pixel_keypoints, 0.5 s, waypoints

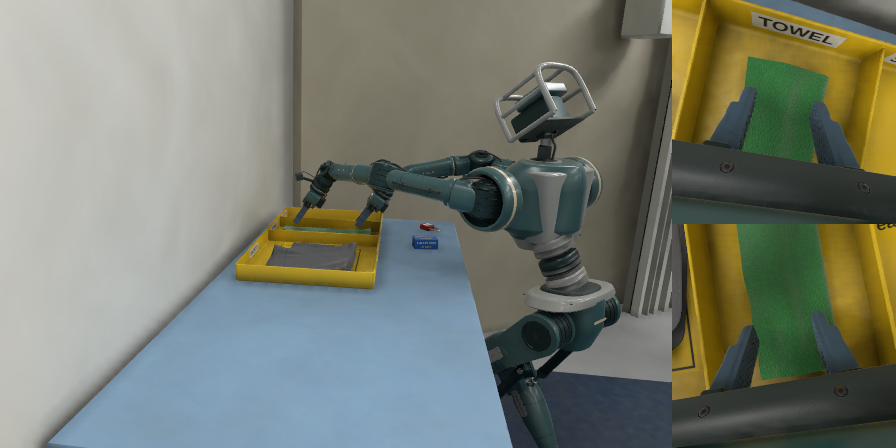R 83 -8 1904, -59 76 26, 10 -25 96, 50. L -135 -22 1929, -56 78 27, 10 -26 96, 50. Base. Camera 555, 2 -96 -26

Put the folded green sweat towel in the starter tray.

R569409492547451492547445492 L495400455476440457474445455 B500500500
